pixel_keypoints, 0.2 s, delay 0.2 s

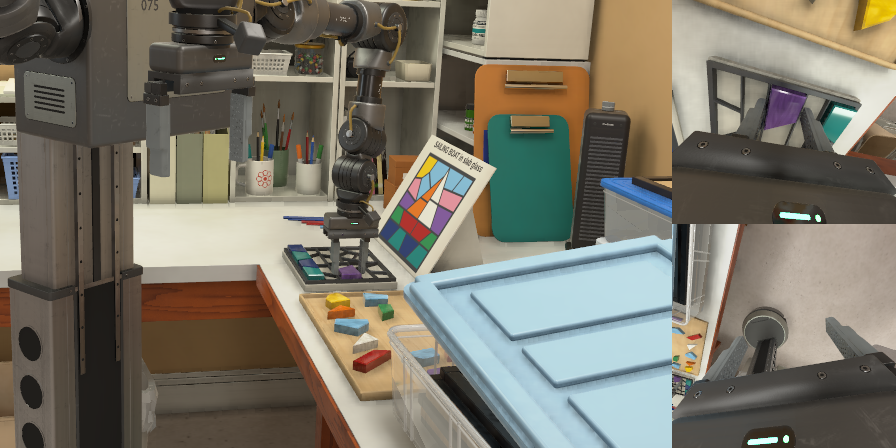R -144 -71 1055, -5 97 25, -59 18 -79, 110. L 27 95 2138, -5 96 26, -96 2 -29, 49. Base. Camera 673, 5 -97 -25

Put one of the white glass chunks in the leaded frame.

R367230500 L518469494499551494529549494 B500500500
